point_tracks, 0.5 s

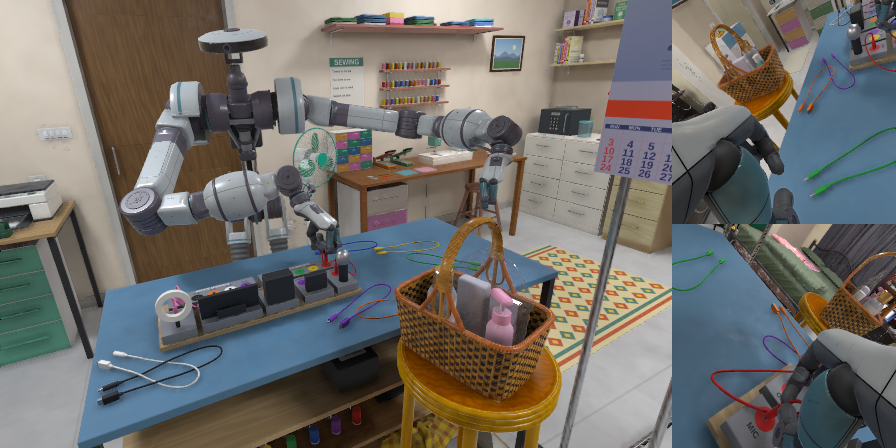R -36 94 1167, 3 96 26, 77 15 -62, 0, tips 24 48 133, 27 69 136, 9 54 85. L 482 -54 1200, 4 94 35, 44 -33 84, 9, tips 24 -37 133, 26 -79 135, 9 -54 92. Base. Camera 576, -4 -94 -35
0: (322.2, 215.7, 1.135)
1: (321.1, 252.5, 1.173)
2: (326.0, 253.8, 1.160)
3: (0.024, 0.048, 0.133)
4: (0.027, 0.069, 0.136)
5: (0.009, 0.054, 0.085)
10: (489.7, 169.1, 1.158)
11: (486.3, 204.8, 1.212)
12: (485.3, 207.4, 1.188)
13: (0.024, -0.037, 0.133)
14: (0.026, -0.079, 0.135)
15: (0.009, -0.054, 0.092)
base: (0.000, 0.000, 0.000)

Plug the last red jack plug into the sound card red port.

0: (322.7, 221.5, 1.142)
1: (321.6, 257.8, 1.180)
2: (326.5, 259.2, 1.167)
3: (0.025, 0.055, 0.130)
4: (0.028, 0.063, 0.133)
5: (0.009, 0.055, 0.080)
10: (489.8, 169.1, 1.158)
11: (486.3, 204.8, 1.213)
12: (485.3, 207.5, 1.188)
13: (0.025, -0.037, 0.133)
